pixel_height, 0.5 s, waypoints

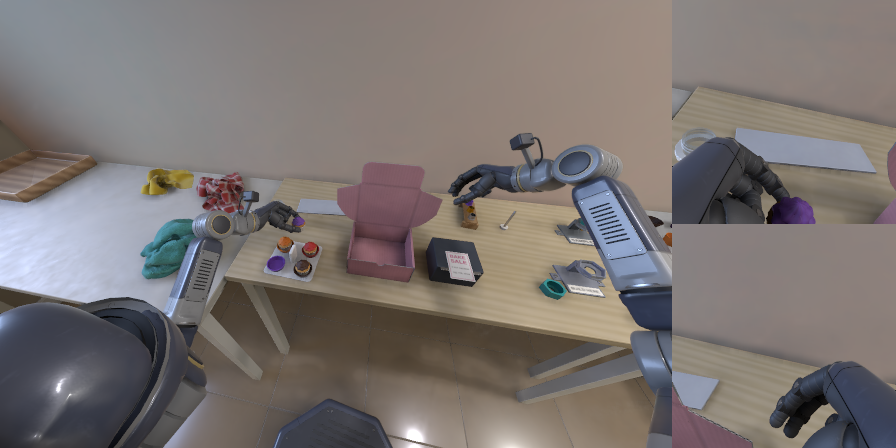R 321 363 477, -56 82 10, 18 0 98, 26, tips 15 26 124, 23 67 125, 6 67 125, -10 40 66, -21 39 59. L -119 476 488, 77 63 8, 10 0 -99, 21, tips 15 -21 124, 15 -71 125, 7 -44 65, -10 -41 59, -21 -40 53. Base. Camera 578, 0 70 71, 100 0 0

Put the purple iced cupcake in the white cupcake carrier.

R456195215500500500501t500500500i500500500m500499500r500500500l501500501 L269247083500498500485t500495499i501505499m500500500r500500500l501501500 B500500500
